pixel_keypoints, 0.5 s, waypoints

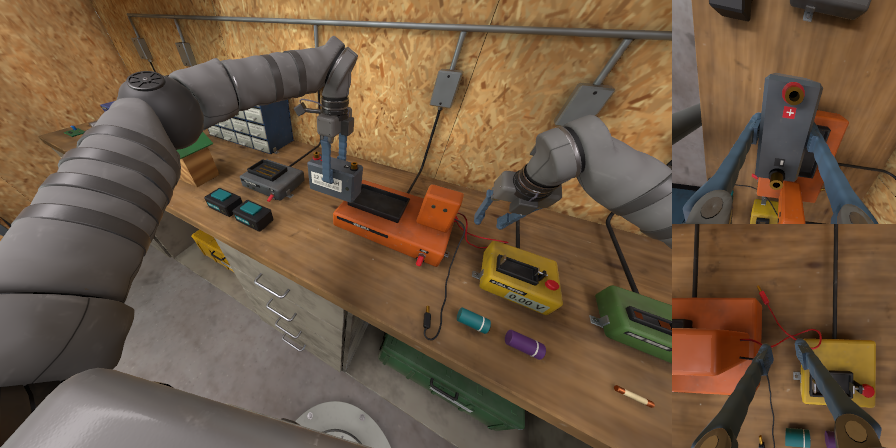R 395 -12 571, 13 41 90, 94 24 -24, 36. L -3 -153 645, -1 71 70, 49 -61 62, 64. Camera 530, 0 -71 -70

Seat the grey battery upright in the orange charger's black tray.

R681455499641488499665496499 L549360506547414500538430514
